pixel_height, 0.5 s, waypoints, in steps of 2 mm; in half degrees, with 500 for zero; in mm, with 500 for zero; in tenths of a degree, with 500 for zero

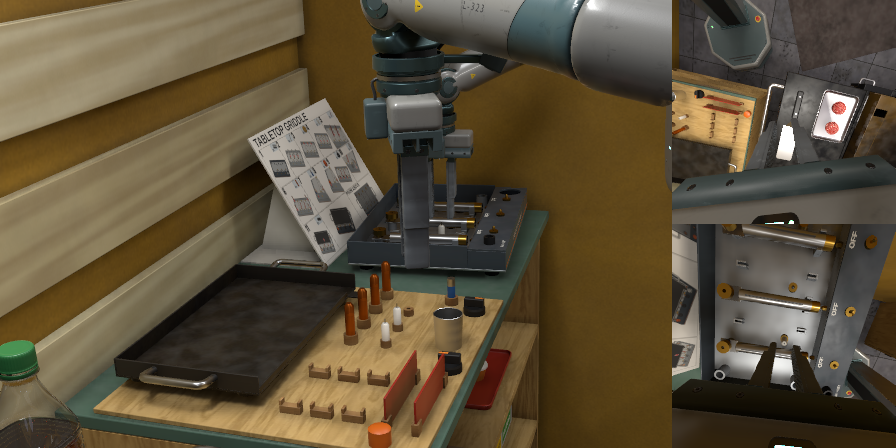R 179 576 1810, 0 100 0, 96 0 -27, 28. L 62 329 908, 0 100 -1, 3 -1 -100, 28. Base. Camera 1528, -2 31 95, 100 6 0

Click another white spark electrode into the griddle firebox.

R424212499500484500500 L414249600501500500500 B500500500
